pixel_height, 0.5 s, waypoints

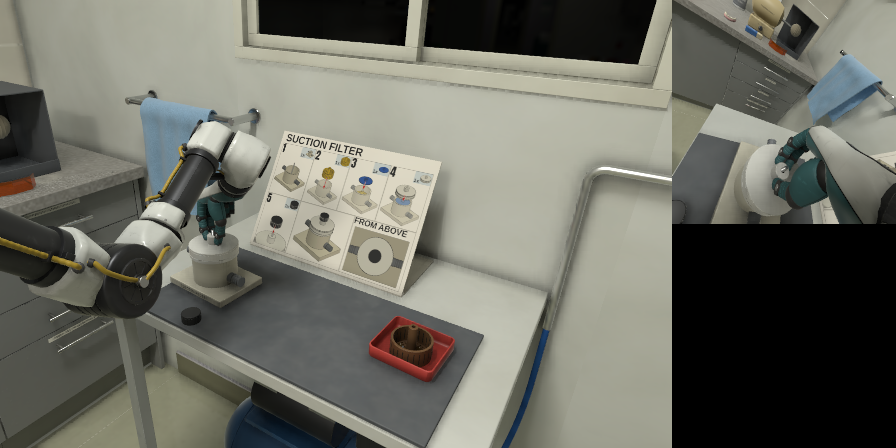R -234 444 873, -5 100 -1, -63 -3 78, 15, tips 14 31 124, 24 62 125, 6 61 125, -10 43 56, -22 42 51. Base. Camera 568, 2 42 91, 100 -4 0

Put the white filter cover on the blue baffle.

R213233130500498500507t500495500i500504500m500504500r500499500l500500500 B500500500
